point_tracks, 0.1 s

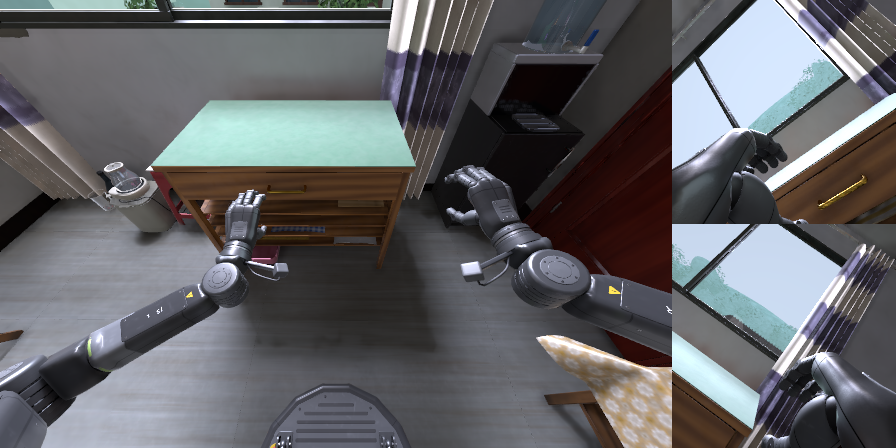R 254 -61 491, -15 -23 96, -11 -96 -25, 54, tips 15 13 124, 21 81 125, 4 81 125, -13 82 121, -27 84 110. L -199 -28 604, 0 -24 97, 0 97 24, 70, tips 15 -5 124, 21 -89 125, 4 -89 125, -13 -89 122, -28 -89 109. Base. Head 0 39. Camera 631, 0 -65 -76
0: (497.8, 203.2, 0.375)
1: (450.9, 211.7, 0.500)
2: (451.3, 178.2, 0.482)
3: (0.015, 0.013, 0.124)
4: (0.021, 0.081, 0.125)
5: (0.004, 0.081, 0.125)
6: (-0.013, 0.082, 0.121)
7: (-0.027, 0.084, 0.110)
10: (243.4, 223.6, 0.488)
11: (262.5, 228.8, 0.615)
12: (259.7, 196.1, 0.594)
13: (0.015, -0.005, 0.124)
14: (0.021, -0.089, 0.125)
15: (0.004, -0.089, 0.125)
16: (-0.013, -0.089, 0.122)
17: (-0.028, -0.089, 0.109)
base: (0.000, 0.000, 0.000)
head: (0.000, 0.680)

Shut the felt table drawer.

0: (498.1, 203.0, 0.375)
1: (451.1, 211.6, 0.499)
2: (451.5, 178.1, 0.481)
6: (-0.013, 0.081, 0.121)
7: (-0.027, 0.083, 0.110)
10: (242.7, 224.8, 0.485)
11: (261.9, 229.6, 0.612)
12: (259.2, 196.9, 0.590)
16: (-0.013, -0.090, 0.122)
